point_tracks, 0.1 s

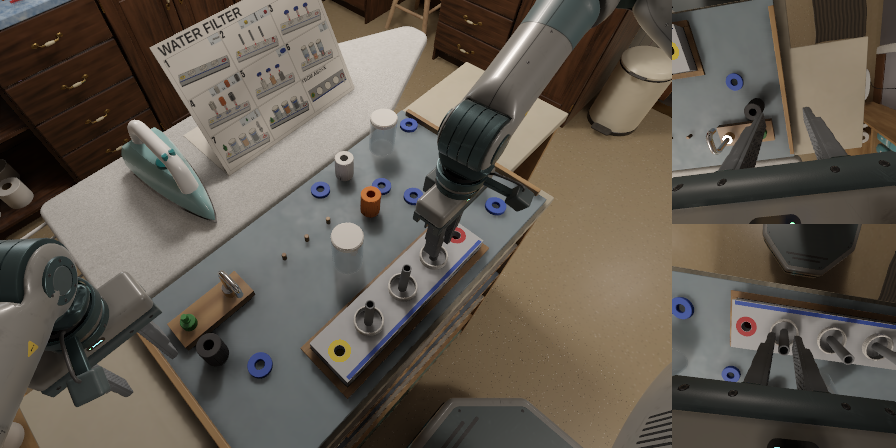R 180 32 734, 4 55 84, -71 60 -36, 27. L -254 191 557, 3 55 83, -71 60 -37, 58. Base. Camera 738, -3 -55 -83
0: (450.5, 200.9, 0.633)
1: (445.4, 233.1, 0.742)
2: (428.8, 249.6, 0.725)
10: (99.3, 336.9, 0.457)
11: (118.1, 387.8, 0.542)
12: (169.7, 345.3, 0.571)
base: (0.000, 0.000, 0.000)

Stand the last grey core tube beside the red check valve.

0: (450.4, 201.2, 0.634)
1: (445.1, 233.5, 0.743)
2: (428.7, 249.8, 0.725)
10: (99.3, 336.7, 0.457)
11: (118.1, 387.8, 0.542)
12: (169.6, 345.3, 0.571)
